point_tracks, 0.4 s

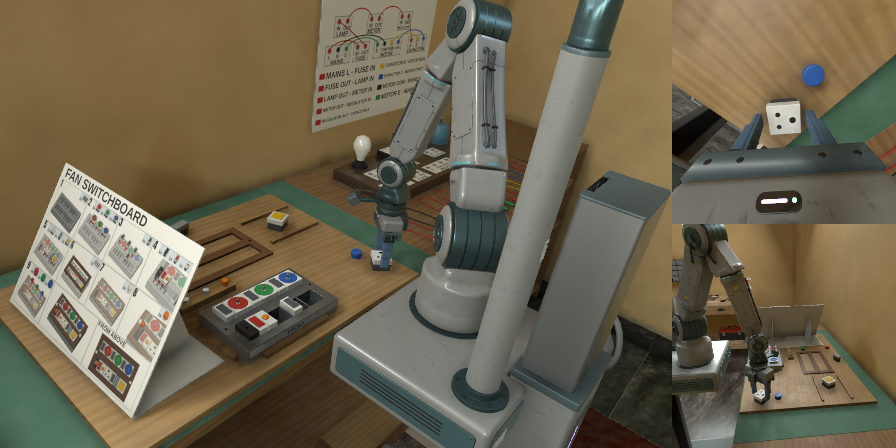R 112 75 1355, -11 87 48, -10 -49 87, 61. Base. Camera 1578, 10 -87 -48
0: (388.7, 210.1, 1.298)
1: (384.0, 263.0, 1.320)
2: (378.2, 245.1, 1.391)
base: (0.000, 0.000, 0.000)

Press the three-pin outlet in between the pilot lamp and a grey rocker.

0: (388.7, 210.2, 1.298)
1: (382.6, 258.5, 1.337)
2: (379.6, 249.4, 1.373)
